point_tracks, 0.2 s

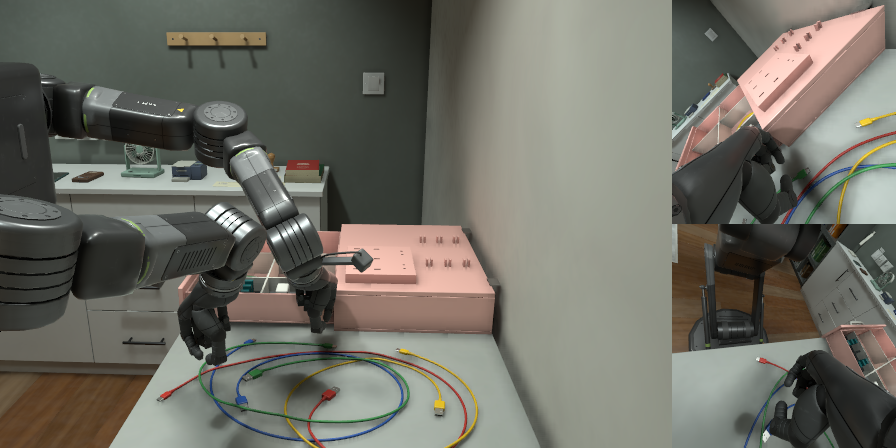R -190 206 856, 13 98 15, -65 -3 76, 11, tips 17 28 106, 17 66 108, 6 43 75, -10 40 66, -21 39 60. L -23 181 1019, 0 95 32, -24 31 -92, 7, tips 18 -31 106, 18 -63 108, 6 -43 74, -10 -40 66, -21 -39 59. Base. Camera 1324, 0 -95 -31
0: (192.7, 284.3, 0.838)
1: (211.5, 364.9, 0.844)
2: (201.4, 360.3, 0.868)
3: (0.017, 0.028, 0.106)
4: (0.017, 0.066, 0.108)
5: (0.006, 0.043, 0.075)
6: (-0.010, 0.040, 0.066)
7: (-0.021, 0.039, 0.060)
10: (321.5, 263.0, 0.981)
11: (319.7, 329.9, 1.007)
12: (323.8, 322.6, 1.032)
13: (0.018, -0.031, 0.106)
14: (0.018, -0.063, 0.108)
15: (0.006, -0.043, 0.074)
16: (-0.010, -0.040, 0.066)
17: (-0.021, -0.039, 0.059)
base: (0.000, 0.000, 0.000)

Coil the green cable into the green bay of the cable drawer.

0: (192.8, 284.3, 0.838)
1: (211.6, 364.9, 0.844)
2: (201.5, 360.4, 0.868)
4: (0.017, 0.065, 0.107)
5: (0.007, 0.044, 0.074)
10: (325.3, 276.7, 0.987)
11: (323.9, 342.7, 1.014)
12: (328.0, 335.0, 1.039)
14: (0.018, -0.063, 0.107)
